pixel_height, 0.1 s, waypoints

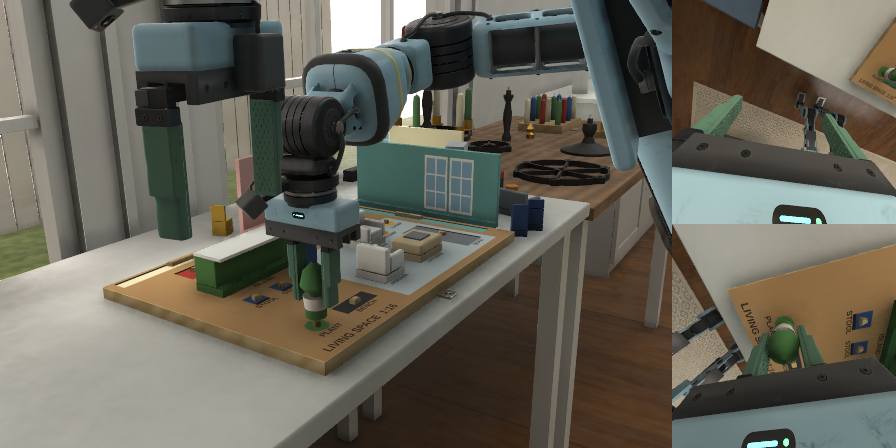R -34 330 775, 1 100 0, -81 1 59, 36. L -82 124 468, 0 100 -1, 41 1 91, 110. Base. Camera 393, -1 30 95, 100 3 0

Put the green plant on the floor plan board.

R315292063499501500491 L224197269501500500500 B500501500
